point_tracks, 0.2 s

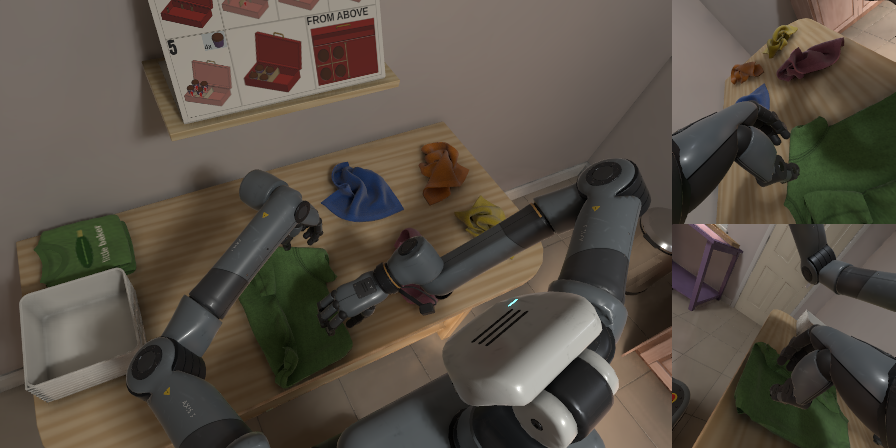R 10 212 941, -32 64 70, -87 8 -48, 31, tips 17 23 123, 26 70 125, 6 71 124, -15 71 121. L -86 40 1035, -22 62 75, -82 30 -49, 40, tips 17 -19 124, 26 -75 124, 6 -75 125, -15 -76 121. Base. Camera 1757, 10 -58 -81
0: (360.7, 293.8, 0.857)
1: (350.4, 321.6, 0.954)
2: (329.2, 326.3, 0.929)
3: (0.017, 0.023, 0.123)
4: (0.026, 0.070, 0.125)
5: (0.006, 0.071, 0.124)
6: (-0.015, 0.071, 0.121)
10: (306.8, 206.8, 0.945)
11: (286.4, 244.5, 1.021)
12: (308.7, 236.2, 1.050)
13: (0.017, -0.019, 0.124)
14: (0.026, -0.075, 0.124)
15: (0.006, -0.075, 0.125)
16: (-0.015, -0.076, 0.121)
base: (0.000, 0.000, 0.000)

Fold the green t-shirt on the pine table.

0: (362.6, 291.5, 0.858)
1: (353.3, 319.2, 0.955)
2: (331.1, 324.2, 0.930)
3: (0.017, 0.021, 0.123)
4: (0.026, 0.072, 0.125)
5: (0.006, 0.072, 0.124)
6: (-0.015, 0.073, 0.121)
10: (304.3, 208.1, 0.941)
11: (284.7, 245.9, 1.017)
12: (307.1, 237.5, 1.046)
13: (0.017, -0.018, 0.124)
16: (-0.016, -0.076, 0.121)
